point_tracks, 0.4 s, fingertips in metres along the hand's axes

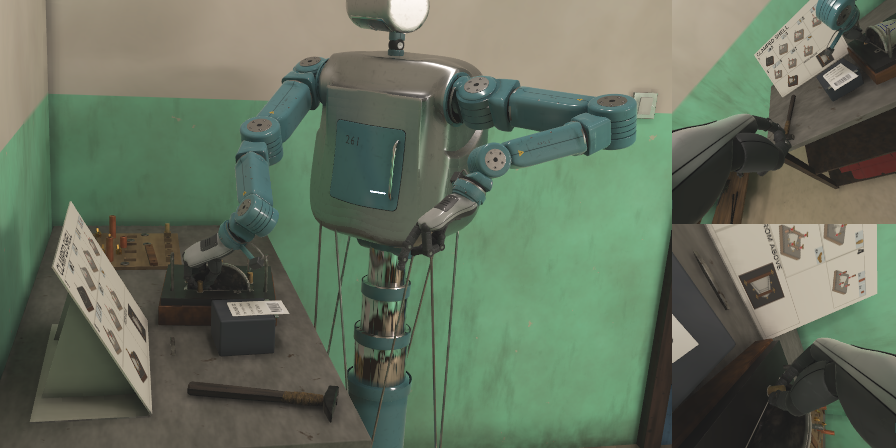R -291 128 1843, -15 71 69, -98 -4 -18, 0, tips 16 37 125, 16 58 125, 7 45 63. L 182 76 1630, -6 96 26, 83 -9 55, 0, tips 33 -78 95, 29 -110 121, 5 -40 64. Base. Camera 1535, 6 -96 -26
0: (201.9, 244.1, 1.760)
1: (204.2, 282.9, 1.845)
2: (194.7, 282.7, 1.841)
3 thumb: (0.016, 0.037, 0.125)
4 index: (0.016, 0.058, 0.125)
5 middle: (0.007, 0.045, 0.063)
10: (436.9, 201.6, 1.599)
11: (435.2, 262.4, 1.636)
12: (427.1, 263.6, 1.625)
13 thumb: (0.033, -0.078, 0.095)
14 index: (0.029, -0.110, 0.121)
15 middle: (0.005, -0.040, 0.064)
base: (0.000, 0.000, 0.000)

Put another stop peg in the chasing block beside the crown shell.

0: (201.9, 244.2, 1.760)
1: (204.8, 283.0, 1.845)
2: (194.1, 282.8, 1.841)
3 thumb: (0.016, 0.034, 0.125)
4 index: (0.016, 0.059, 0.125)
10: (436.8, 201.5, 1.600)
11: (435.1, 262.3, 1.636)
12: (427.0, 263.6, 1.625)
